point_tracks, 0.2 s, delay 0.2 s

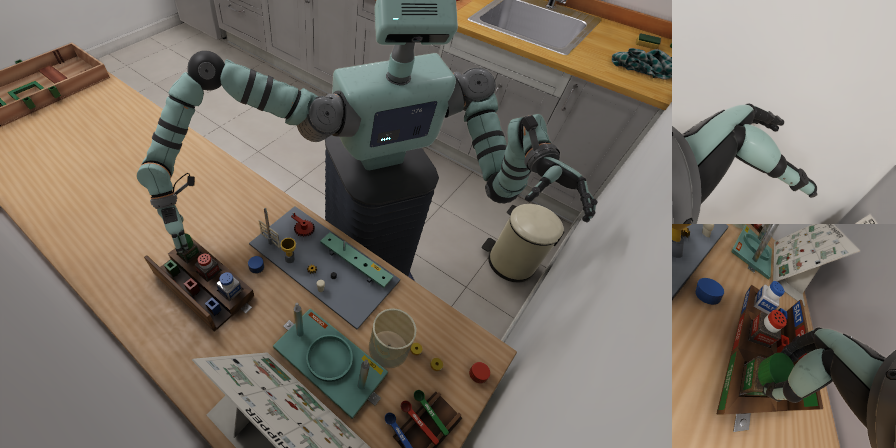R -421 48 1132, -2 62 78, 32 75 -58, 37, tips 13 15 104, 18 64 105, 4 64 105. L 409 -35 753, -48 75 -45, -87 -32 38, 81, tips 13 10 103, 18 -89 104, 3 -89 105. Base. Camera 1896, 2 -63 -78
0: (169.7, 212.4, 1.038)
1: (181.4, 232.4, 1.148)
2: (183.5, 248.3, 1.116)
3: (0.013, 0.015, 0.104)
4: (0.018, 0.064, 0.105)
5: (0.004, 0.064, 0.105)
10: (571.9, 159.2, 0.807)
11: (528.9, 195.8, 0.773)
12: (587.8, 212.5, 0.734)
13: (0.013, 0.010, 0.103)
14: (0.018, -0.089, 0.104)
15: (0.003, -0.089, 0.105)
base: (0.000, 0.000, 0.000)

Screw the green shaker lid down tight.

0: (169.9, 212.4, 1.038)
1: (180.1, 232.3, 1.149)
2: (185.3, 248.2, 1.116)
3: (0.013, 0.014, 0.104)
4: (0.018, 0.066, 0.105)
5: (0.004, 0.065, 0.105)
10: (571.9, 159.3, 0.807)
11: (529.0, 195.9, 0.772)
12: (587.8, 212.7, 0.734)
